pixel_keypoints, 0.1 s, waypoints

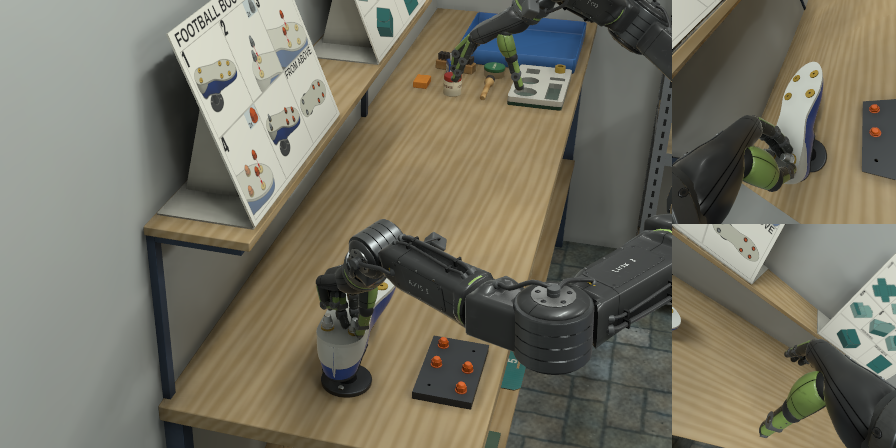R 274 -262 1899, 0 87 49, -92 -19 34, 96, tips 15 -12 123, 21 106 124, 4 106 125, -13 107 122, -28 104 102. L 29 154 1613, 0 87 49, 41 44 -80, 14, tips 16 -32 124, 24 -61 125, 6 -61 125, -10 -43 56, -22 -42 51. Base. Camera 1074, 0 -87 -49

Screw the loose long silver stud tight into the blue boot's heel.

R654188500680290500619277500 L517547500524652504510642497t500499500i500501500m500501500r500500500l500500500 B500500500
